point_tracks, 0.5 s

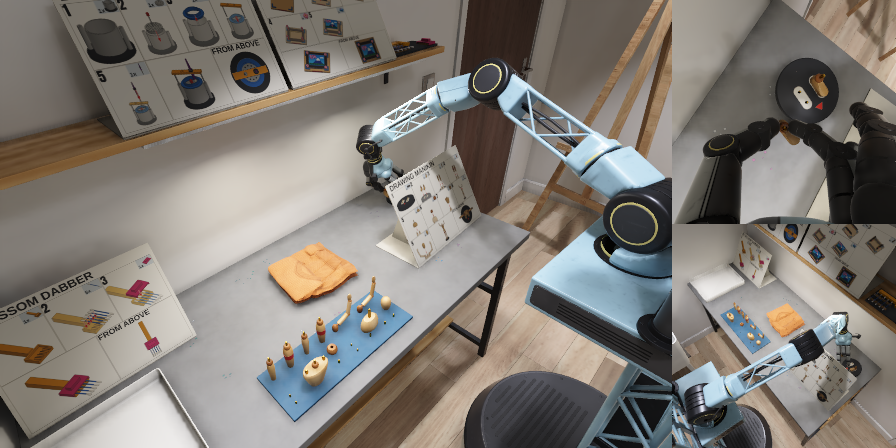R 203 -150 1599, 31 55 78, 93 0 -38, 9, tips 0 -17 175, 30 95 177, 0 15 177, -30 102 174. Base. Camera 880, -6 -82 -57
0: (377.3, 168.0, 1.505)
1: (380.5, 187.1, 1.604)
2: (387.3, 186.8, 1.593)
3: (0.000, -0.017, 0.175)
4: (0.030, 0.095, 0.177)
5: (0.000, 0.015, 0.177)
6: (-0.030, 0.102, 0.174)
base: (0.000, 0.000, 0.000)

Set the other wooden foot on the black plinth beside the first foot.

0: (381.1, 166.7, 1.521)
1: (385.3, 185.7, 1.617)
2: (389.9, 185.6, 1.610)
3: (0.000, -0.004, 0.170)
4: (0.030, 0.094, 0.177)
5: (0.000, -0.005, 0.167)
6: (-0.030, 0.108, 0.170)
